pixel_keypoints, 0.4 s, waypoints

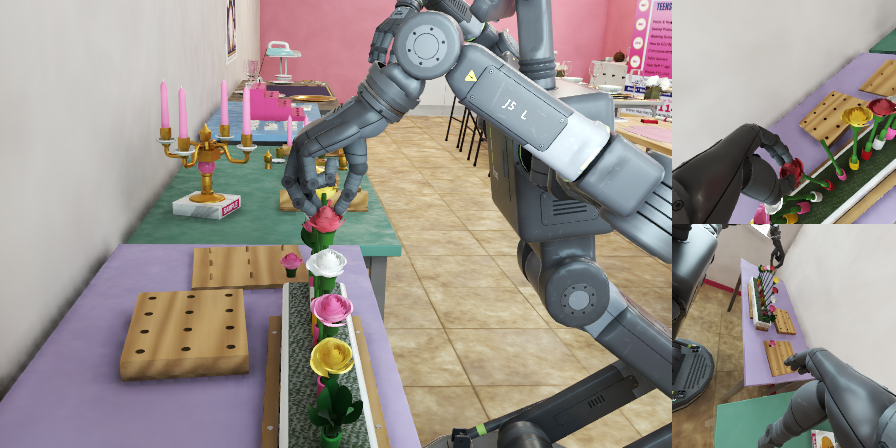R 145 -358 1547, -3 96 29, -53 23 -81, 96, tips 15 -12 123, 21 106 124, 4 106 125, -13 107 122, -28 104 102. L -11 -25 810, -4 92 40, 99 8 -8, 17, tips 15 -31 124, 23 -61 124, 7 -65 125, -10 -40 62, -21 -40 56. Base. Camera 501, 3 -96 -29

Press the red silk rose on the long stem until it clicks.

R564185499573265499549268499 L492295494521447491458440495t500523501i501475502m500479500r500499502l500500502 B500501500
